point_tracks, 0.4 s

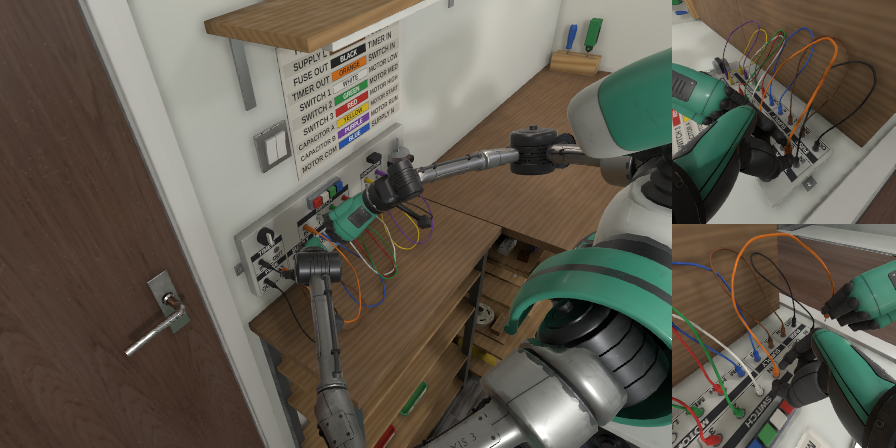R 1 3 1000, -41 -2 91, -60 76 -25, 7, tips 15 32 124, 16 64 126, 7 44 69, -10 40 61, -21 40 56. L -90 100 904, -69 22 69, -65 24 -72, 0, tips 12 -36 124, 16 -58 126, 7 -44 65, -10 -42 58, -22 -41 53. Base. Camera 831, -9 -77 -63
0: (359.6, 225.7, 0.890)
1: (338.9, 219.6, 1.003)
2: (331.8, 228.7, 0.996)
3: (0.015, 0.032, 0.124)
4: (0.016, 0.064, 0.126)
5: (0.007, 0.044, 0.069)
6: (-0.010, 0.040, 0.061)
7: (-0.021, 0.040, 0.056)
10: (331.0, 262.8, 0.821)
11: (287.2, 273.6, 0.897)
12: (294.4, 270.4, 0.912)
13: (0.012, -0.036, 0.124)
14: (0.016, -0.058, 0.126)
15: (0.007, -0.044, 0.065)
16: (-0.010, -0.042, 0.058)
17: (-0.022, -0.041, 0.053)
base: (0.000, 0.000, 0.000)

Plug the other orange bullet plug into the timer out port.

0: (385.1, 218.4, 0.920)
1: (370.3, 210.7, 1.038)
2: (361.5, 218.1, 1.034)
3: (0.015, 0.031, 0.124)
5: (0.007, 0.043, 0.071)
6: (-0.010, 0.040, 0.064)
7: (-0.021, 0.039, 0.059)
10: (341.3, 248.8, 0.862)
11: (298.6, 260.2, 0.938)
12: (305.2, 257.4, 0.952)
13: (0.013, -0.042, 0.123)
14: (0.017, -0.052, 0.124)
17: (-0.021, -0.041, 0.052)
